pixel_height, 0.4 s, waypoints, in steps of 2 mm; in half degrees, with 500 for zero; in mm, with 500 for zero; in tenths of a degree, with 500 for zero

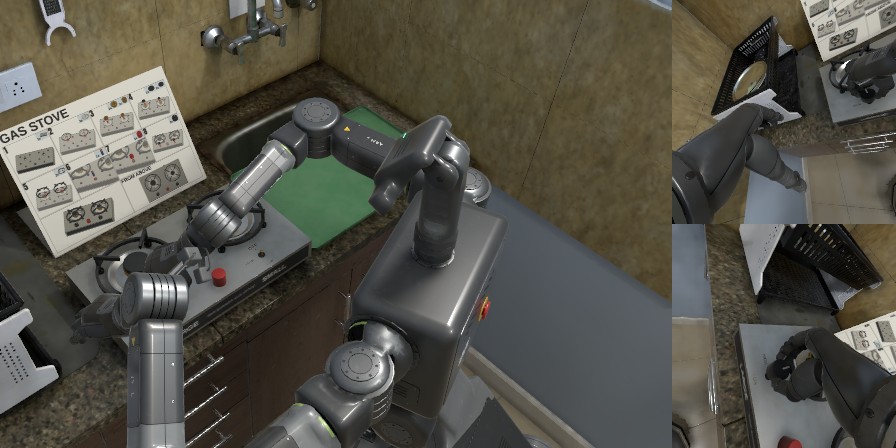R -266 1098 826, 0 100 0, -100 0 -6, 27, tips 15 25 124, 24 67 126, 7 67 125, -10 43 56, -22 41 51. L -281 929 606, 0 100 0, 89 0 -45, 96, tips 15 12 123, 21 -106 124, 4 -106 125, -13 -107 122, -28 -104 102. Base. Camera 2039, 4 72 69, 100 -6 0

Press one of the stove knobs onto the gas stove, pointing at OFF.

R169296469500500500486t504535486i497481494m499484494r500499500l500500500 L123340555 B500501500
